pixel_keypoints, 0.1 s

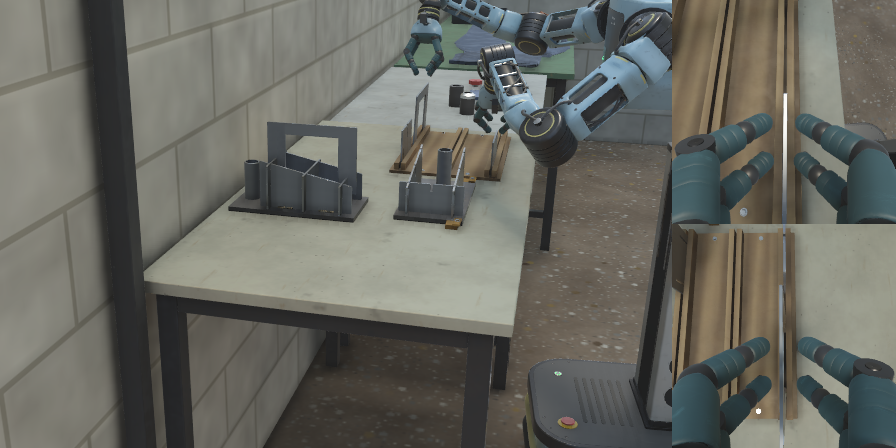R 233 -418 2295, -12 98 -13, -97 -9 23, 21, tips 19 -19 131, 19 19 131, -19 19 131, -19 -19 131. L 392 -247 2090, 14 55 82, 97 10 -23, 17, tips 18 17 130, 19 -17 130, -19 -17 130, -19 16 130. Base. Camera 597, 1 -94 -35

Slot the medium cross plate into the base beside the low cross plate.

R590204500593268499576267500i500500500m500500500 L658320505661368506652368504t500492497i500511496m500512496r500488496 B500500500
